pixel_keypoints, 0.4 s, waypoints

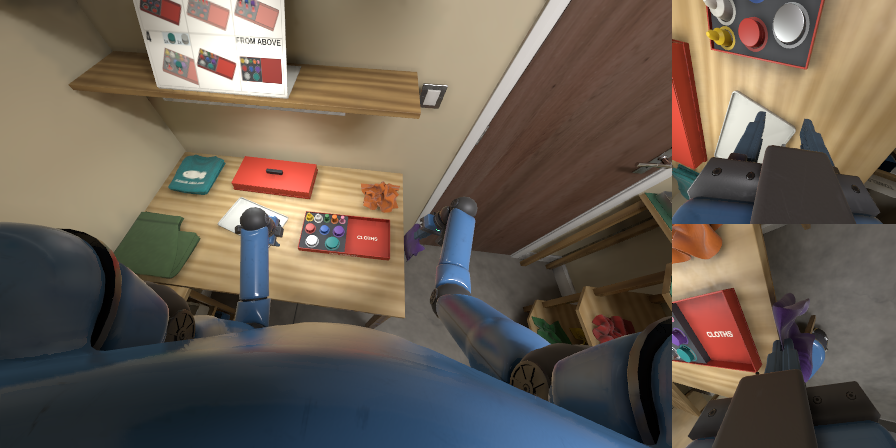R 329 47 899, -34 43 83, 93 28 23, 3. L -226 48 858, 3 26 96, -13 96 -26, 51. Base. Camera 866, 0 -51 -86

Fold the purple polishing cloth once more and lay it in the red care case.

R602498503579516505581517502 L430506500439531500442504500
